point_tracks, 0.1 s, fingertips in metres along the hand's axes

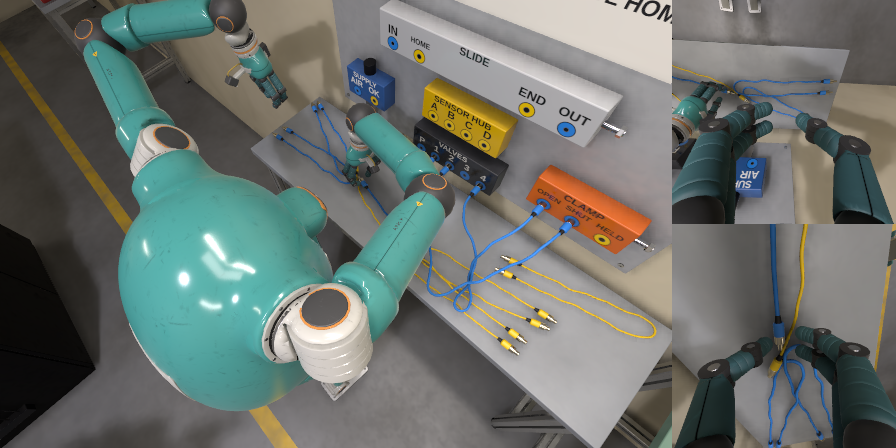R 77 -141 1065, 7 47 88, -87 47 -18, 25, tips 0 -21 146, 12 20 147, -12 20 147. L -163 -328 925, 22 40 89, -68 -59 43, 25, tips 0 22 145, 12 -20 147, -12 -20 147. Base. Camera 1675, -13 -49 -86
0: (360.6, 148.8, 0.960)
1: (367.3, 171.9, 1.069)
2: (354.5, 178.6, 1.061)
3 thumb: (0.000, -0.021, 0.146)
4 index: (0.012, 0.020, 0.147)
5 middle: (-0.012, 0.020, 0.147)
10: (251.8, 58.0, 0.818)
11: (266.6, 91.8, 0.935)
12: (277.1, 99.5, 0.915)
13 thumb: (0.000, 0.022, 0.145)
14 index: (0.012, -0.020, 0.147)
15 middle: (-0.012, -0.020, 0.147)
base: (0.000, 0.000, 0.000)

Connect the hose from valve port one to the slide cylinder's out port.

0: (360.5, 149.7, 0.964)
1: (367.6, 172.4, 1.073)
2: (354.6, 179.2, 1.065)
3 thumb: (0.000, -0.022, 0.146)
10: (252.0, 58.2, 0.818)
11: (266.7, 91.9, 0.935)
12: (277.3, 99.6, 0.915)
13 thumb: (0.000, 0.021, 0.146)
14 index: (0.012, -0.021, 0.147)
15 middle: (-0.012, -0.020, 0.146)
